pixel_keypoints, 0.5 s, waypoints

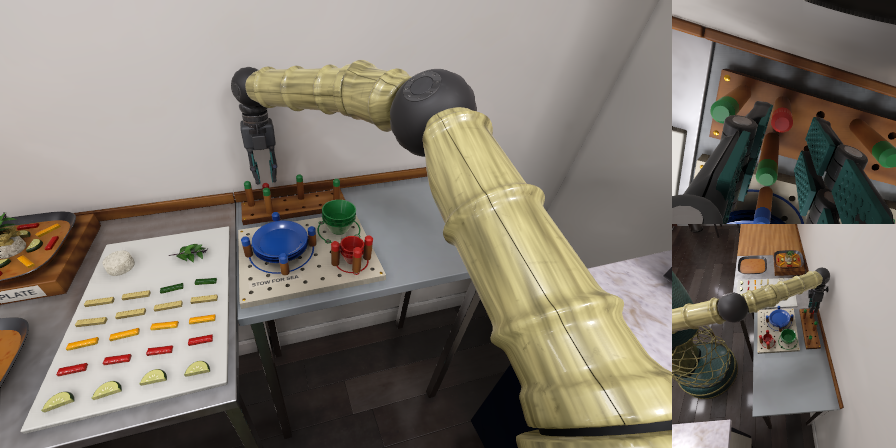R -200 -142 885, 1 79 62, 97 -16 19, 32. Base. Head -4 39. Camera 549, 0 -78 -63

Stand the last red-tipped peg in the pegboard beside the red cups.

R422375524419435524438432523 B500500500
